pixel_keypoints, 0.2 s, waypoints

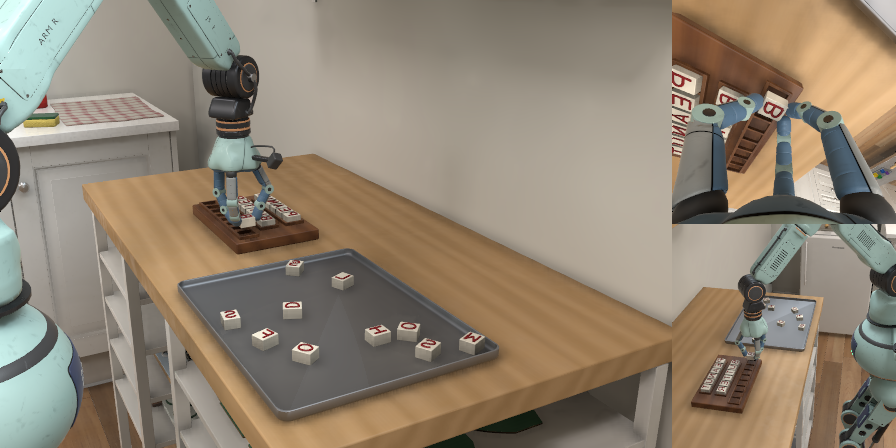R -178 -15 1352, 0 94 33, -89 15 -43, 22, tips 0 -35 147, 9 5 147, -10 5 148. Base. Camera 1377, -1 -94 -33

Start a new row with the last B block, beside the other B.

R398394501408489499395492503t500507498i497496498m502496498 B500500500
